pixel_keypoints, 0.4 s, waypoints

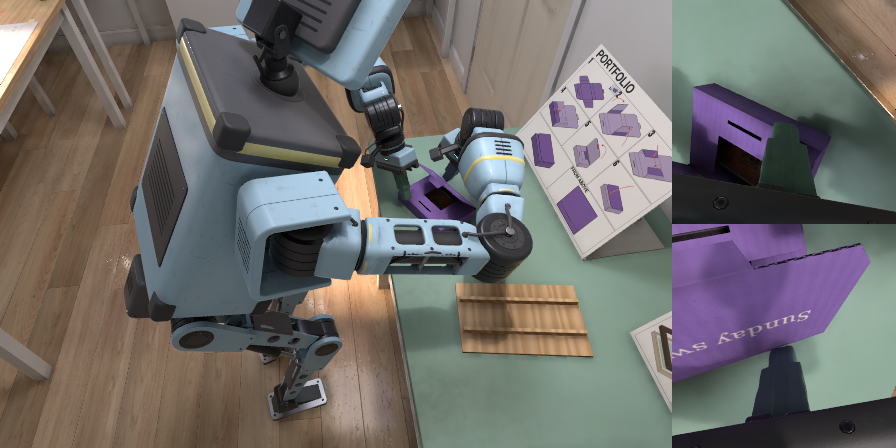R 281 -121 1191, -13 41 90, -55 -79 28, 0. L 171 -73 1166, 32 84 43, -47 -25 84, 0. Base. Camera 918, -6 -62 -78

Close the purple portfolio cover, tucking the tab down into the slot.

R626390495610433496605424496 L556392507565456510572460505
